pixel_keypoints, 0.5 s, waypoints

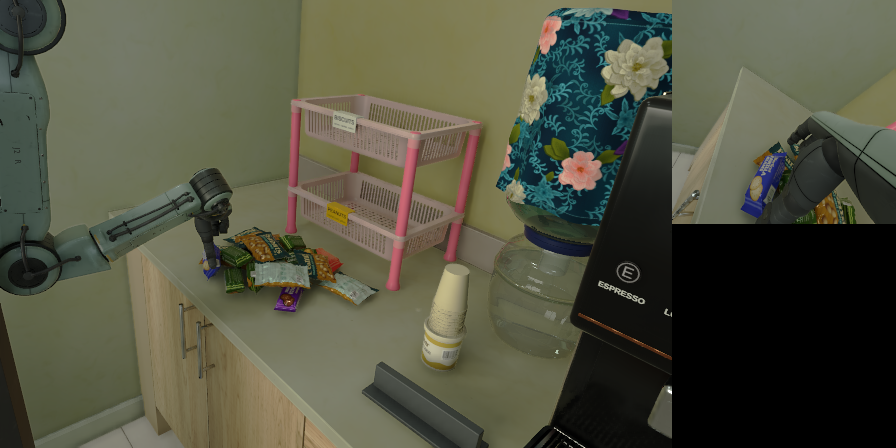R -311 52 1193, -4 82 57, -24 -56 79, 82, tips 19 -13 147, 19 125 148, 8 52 90, -13 48 80. Base. Camera 632, 8 -91 -40

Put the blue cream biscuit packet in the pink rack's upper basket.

R371495516377571518375536512t500500500i500500500m500500500r500501500 B500500500
